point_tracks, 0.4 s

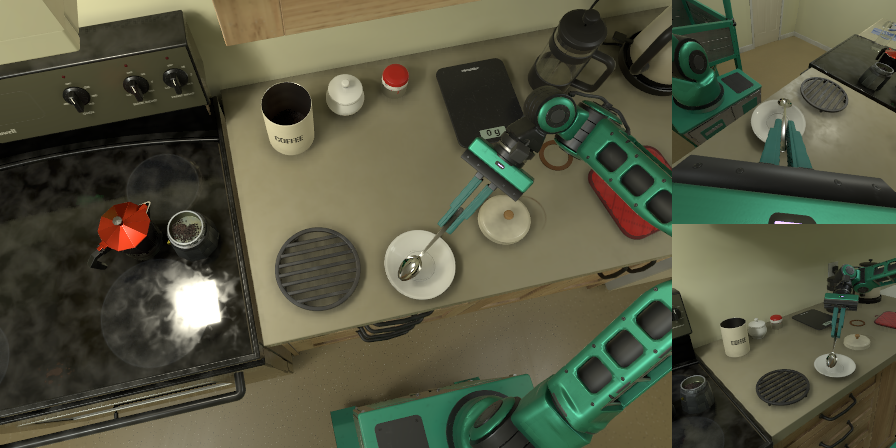R 221 0 971, -55 73 40, -73 -66 19, 10. Camera 1023, 0 -32 -95
0: (488.8, 176.2, 0.923)
1: (453.4, 228.1, 0.968)
2: (441.5, 218.0, 0.974)

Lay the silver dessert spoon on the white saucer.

0: (490.2, 176.5, 0.929)
1: (454.2, 227.4, 0.973)
2: (446.2, 220.9, 0.977)
